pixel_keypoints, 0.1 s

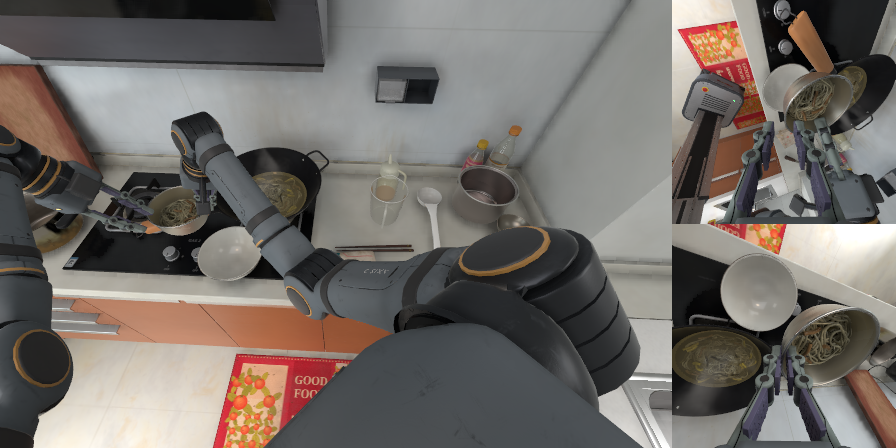R -309 -49 672, -32 45 83, -93 3 -37, 5. L -401 -13 571, 35 39 85, 14 -92 37, 26. Camera 1570, 0 -62 -79

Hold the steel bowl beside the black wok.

R367423500374468498367468502 L249456541
